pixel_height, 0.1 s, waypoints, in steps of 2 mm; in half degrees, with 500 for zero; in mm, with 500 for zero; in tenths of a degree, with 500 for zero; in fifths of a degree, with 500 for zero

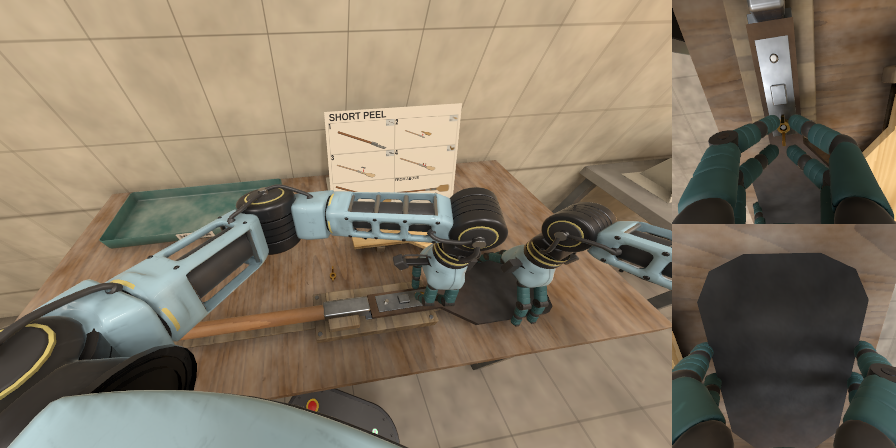R 388 497 235, 0 100 0, 14 0 -99, 112, tips 19 -77 124, 19 76 125, -19 76 125, -19 -77 125. L 191 450 208, 0 100 0, -1 0 100, 8, tips 19 12 131, 19 -12 131, -19 -13 131, -19 11 130. Base. Head 17 49. Camera 1358, 0 75 66, 100 0 0

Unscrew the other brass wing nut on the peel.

R499286429500501500500t500515506i500473509m500470510r500532510 L426288455500597500508t499503500i500495500m500496500r500505501 B500500500 E499500
